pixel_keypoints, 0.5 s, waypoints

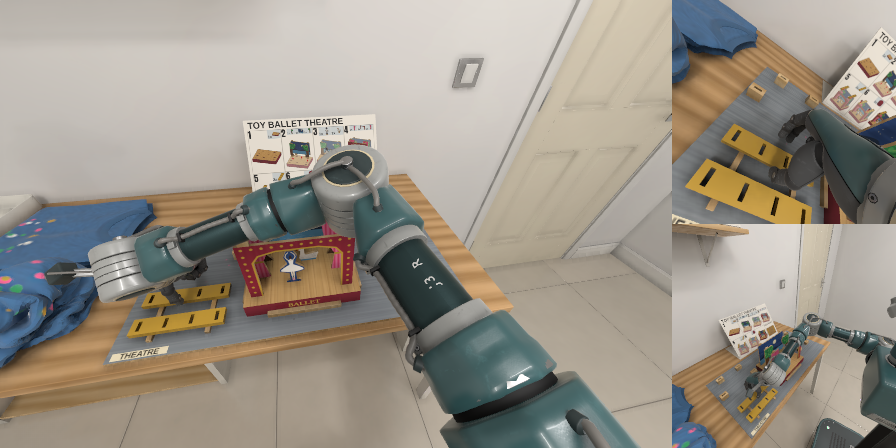R -333 137 532, -11 75 66, -15 -67 73, 47, tips 15 16 124, 24 78 125, 6 78 125, -10 40 66, -21 39 60. Base. Head -17 40. Camera 500, 0 -77 -64

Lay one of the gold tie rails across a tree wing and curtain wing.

R335550538349620540356585526t500503500i500497500m501499500r500500501l501500500 B500500500 E500500
